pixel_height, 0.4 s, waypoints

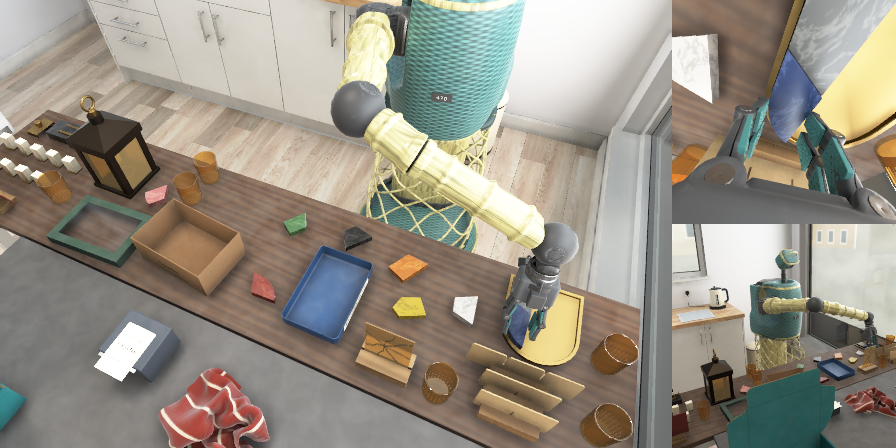R 399 954 455, -9 95 -30, 95 0 -30, 49. Base. Camera 1002, -2 78 62, 100 2 0

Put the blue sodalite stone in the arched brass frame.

R518324043500500500490 B500500500
